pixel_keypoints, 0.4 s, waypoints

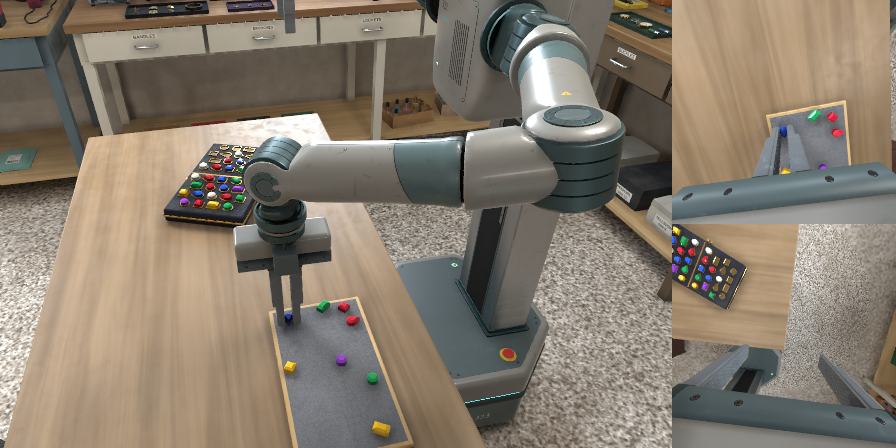R -121 -498 1273, 0 80 60, -21 -59 78, 128. L -74 140 809, 0 80 60, 98 -12 15, 13. Base. Camera 629, 0 -80 -60

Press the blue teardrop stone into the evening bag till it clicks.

R446126500454207500446182500 L435482530447573524434573531 B500500500
